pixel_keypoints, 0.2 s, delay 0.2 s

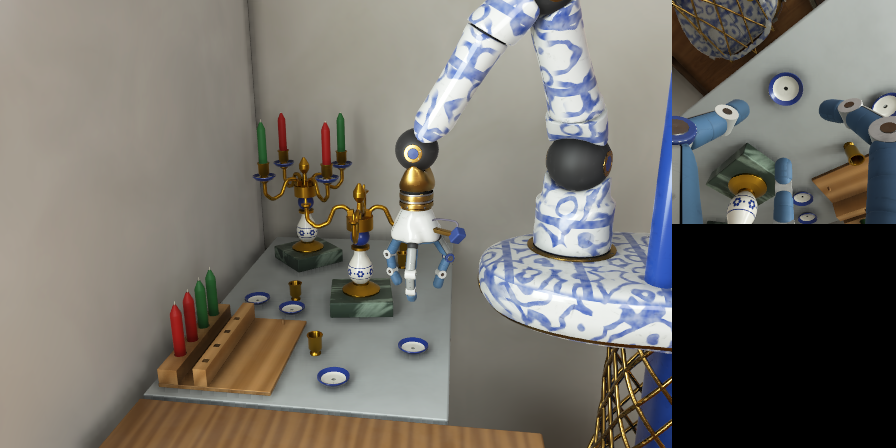R 147 111 1141, 3 95 31, -97 11 -23, 70, tips 0 -43 147, 37 22 146, -38 21 146. Base. Camera 1395, -3 -95 -30

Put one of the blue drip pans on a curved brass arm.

R579554521595632532560653506t500500500i500500500m500500500 B500500500
